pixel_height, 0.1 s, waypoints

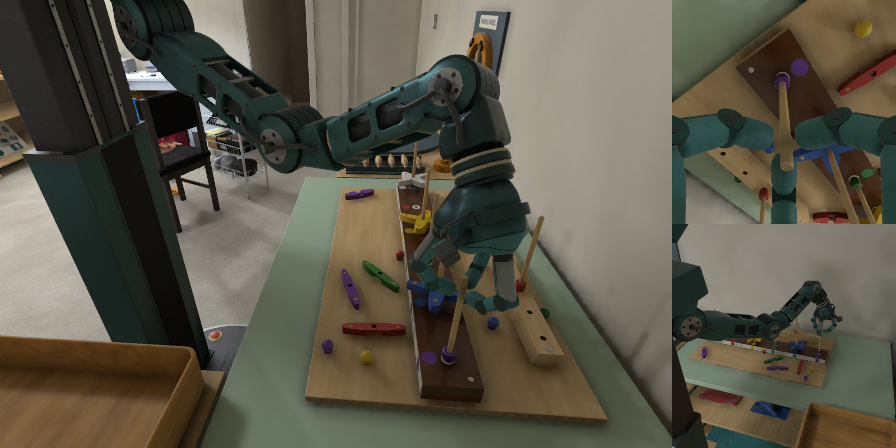R 155 313 350, -1 100 4, -35 -4 93, 19, tips 0 -18 137, 16 9 136, -16 9 137. Base. Camera 476, -1 51 86, 100 1 0

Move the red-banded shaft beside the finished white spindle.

R464285178500499500501t500500499i500500500m500501500 B500500500
